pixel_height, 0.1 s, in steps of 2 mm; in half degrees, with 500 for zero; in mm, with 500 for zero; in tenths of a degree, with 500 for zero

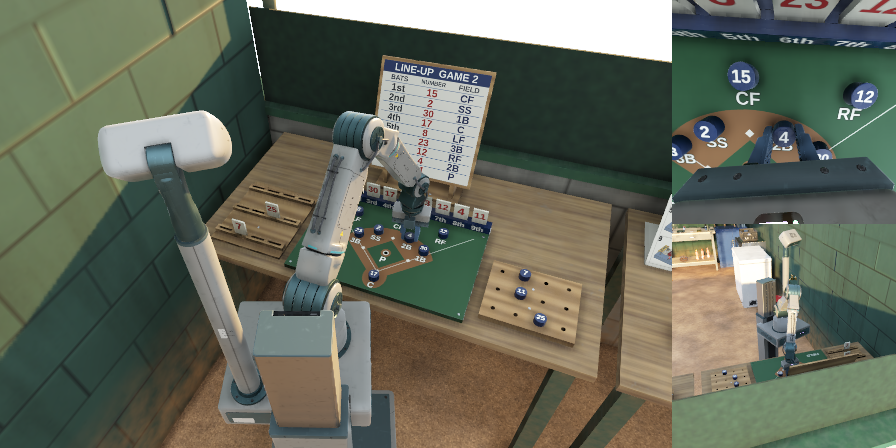R 171 1152 1067, 0 100 0, 96 0 -27, 30. Base. Camera 1990, -4 71 70, 100 5 0

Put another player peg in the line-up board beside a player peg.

R409236417500500500490 B500500500
